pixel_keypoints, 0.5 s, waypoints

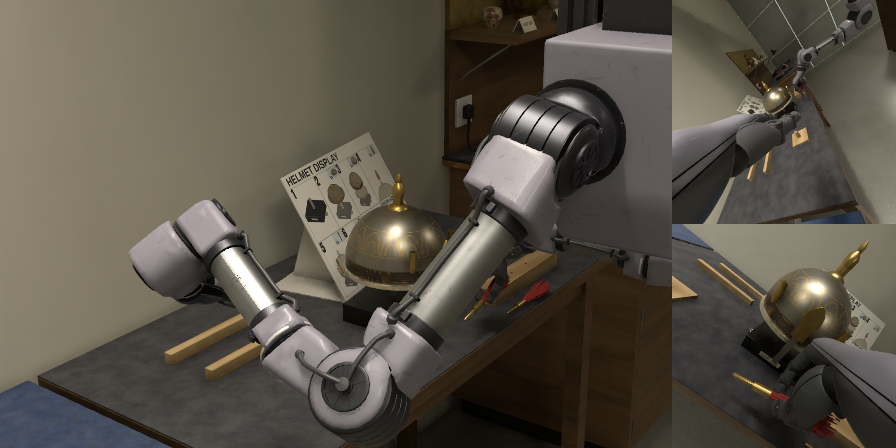R 292 140 1966, -5 92 39, -79 -27 55, 9, tips 15 33 124, 21 55 126, 5 58 125, -12 43 56, -28 40 51. L -140 163 1418, 9 86 50, -38 49 -78, 42, tips 69 -88 86, 30 -140 101, 5 -149 106, -20 -141 101, -44 -119 89. Base. Camera 1674, -3 -94 -34

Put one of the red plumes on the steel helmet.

R672485454666537487656533480t503521493i499488496m500491495r500499500l500499501 L388564500392687501410653499t500501501i500500500m500500501r500500501l500500499 B500499500
